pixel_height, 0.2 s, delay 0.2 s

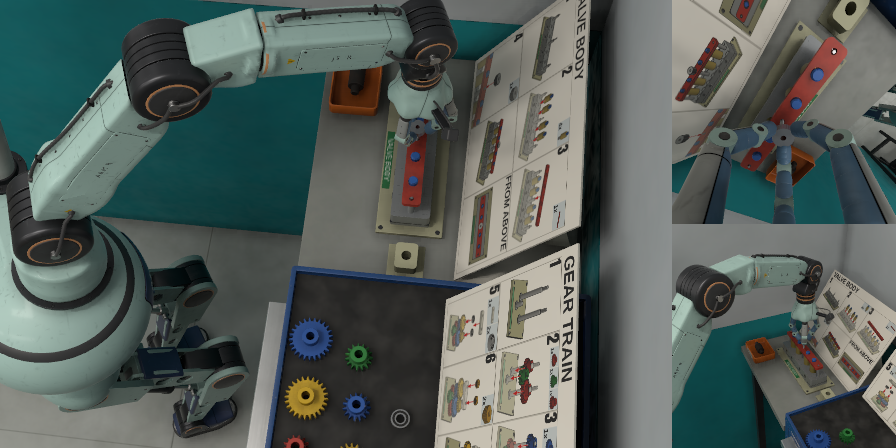R 77 1326 758, 0 100 0, -100 0 6, 20, tips 0 -18 146, 15 8 146, -16 9 146. Base. Camera 1458, -4 91 41, 100 4 0

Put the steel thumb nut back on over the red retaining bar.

R417128124500491499486t500512494i484491491m516491491
